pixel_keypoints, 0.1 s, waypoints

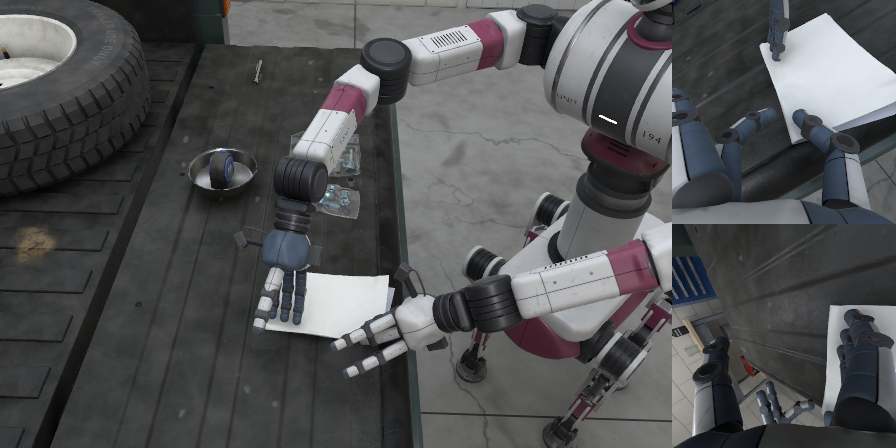R -103 156 1031, -20 98 1, 18 3 98, 126, tips 0 -76 145, 23 74 147, 0 74 147, -23 74 147. L 52 179 1049, -76 27 59, 50 -32 80, 18, tips 0 19 145, 23 -101 130, 0 -17 146, -23 -103 129. Camera 882, 2 -73 -68

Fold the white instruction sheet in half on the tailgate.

R442533501414646500441631500t500501500i500502499m500500500r500502499 L581639500527648502515666498t500500500i500498498m500499500r500500500
